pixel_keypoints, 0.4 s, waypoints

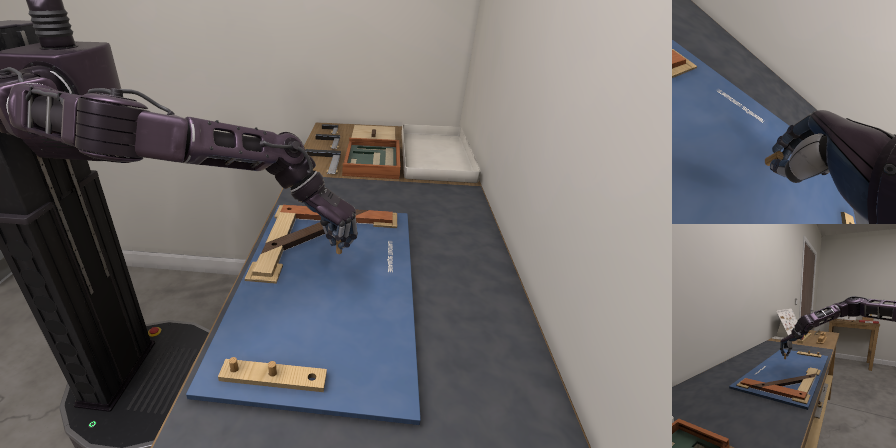R 6 34 806, 2 86 51, 97 12 -23, 5, tips 13 29 104, 20 48 106, 5 46 105, -8 35 51, -18 34 46. Base. Camera 1406, 1 -85 -52

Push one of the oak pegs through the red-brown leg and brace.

R511396662508471648516471654t501505499i499496499m500499499r500500500l500500500 B500500500
